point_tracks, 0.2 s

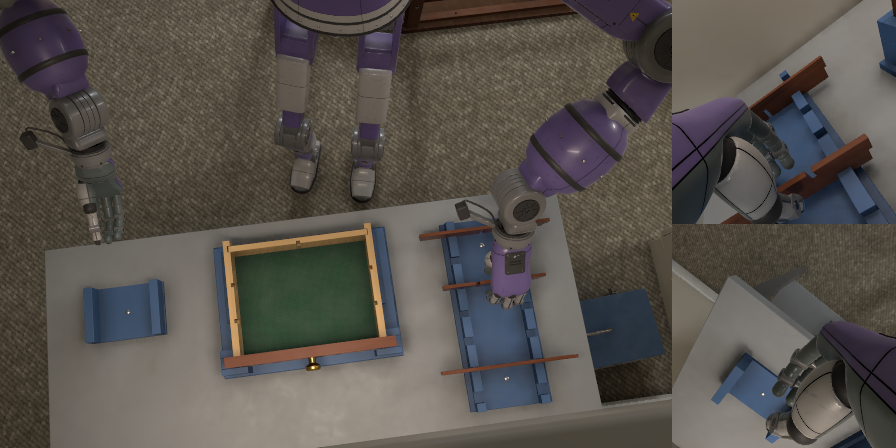R -412 22 1106, 11 99 -2, -11 3 99, 16, tips 15 31 125, 22 62 125, 4 62 125, -12 63 122. L 280 104 1148, 0 22 98, -13 -97 22, 26, tips 15 -26 124, 21 -67 125, 4 -67 125, -12 -68 122. Base. Camera 1193, 0 -22 -98
0: (91.1, 167.0, 1.108)
1: (95.5, 235.4, 1.088)
2: (100.8, 235.6, 1.124)
3: (0.015, 0.031, 0.125)
4: (0.022, 0.062, 0.125)
5: (0.004, 0.062, 0.125)
6: (-0.012, 0.063, 0.122)
10: (507.6, 270.7, 1.031)
11: (488.0, 267.9, 1.153)
12: (492.7, 293.0, 1.143)
13: (0.015, -0.026, 0.124)
14: (0.021, -0.067, 0.125)
15: (0.004, -0.067, 0.125)
16: (-0.012, -0.068, 0.122)
base: (0.000, 0.000, 0.000)

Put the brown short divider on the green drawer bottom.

0: (91.1, 167.0, 1.108)
1: (95.6, 235.4, 1.088)
2: (100.9, 235.6, 1.124)
4: (0.022, 0.063, 0.125)
10: (505.4, 271.2, 1.043)
11: (486.3, 268.9, 1.165)
12: (491.0, 293.9, 1.155)
15: (0.004, -0.067, 0.126)
